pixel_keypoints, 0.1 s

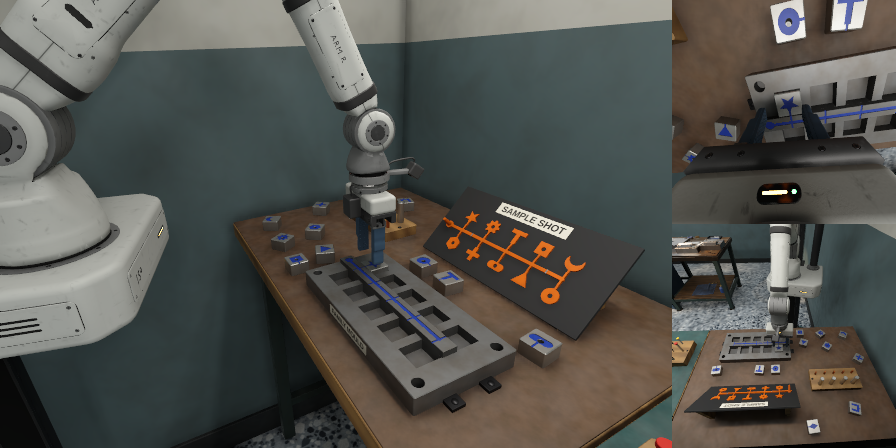R 64 49 723, 5 92 40, 36 36 -86, 51. Base. Camera 400, -4 -92 -40

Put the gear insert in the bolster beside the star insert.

R519441525518518525522543522 B500500500
